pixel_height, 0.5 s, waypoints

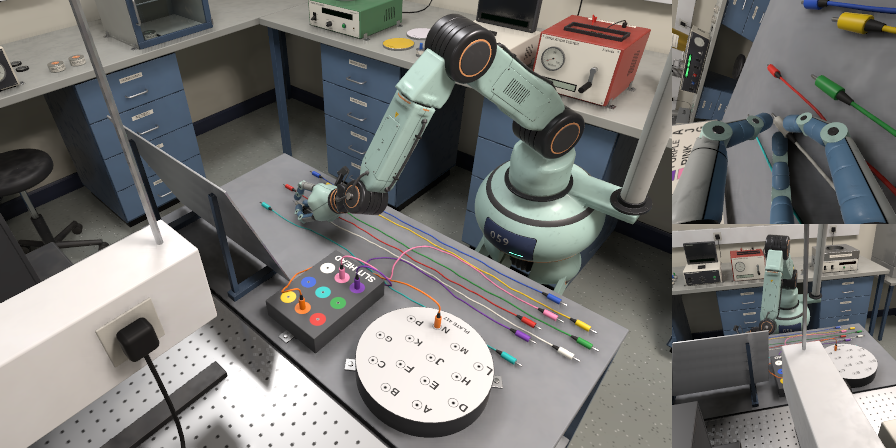R -117 752 1008, -62 51 60, 37 86 -35, 14, tips 0 -23 147, 12 1 145, -10 0 143. Base. Camera 766, -3 63 78, 100 4 0

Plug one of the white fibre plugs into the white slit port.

R308191093458514481486i484498492m515499492 B500500500
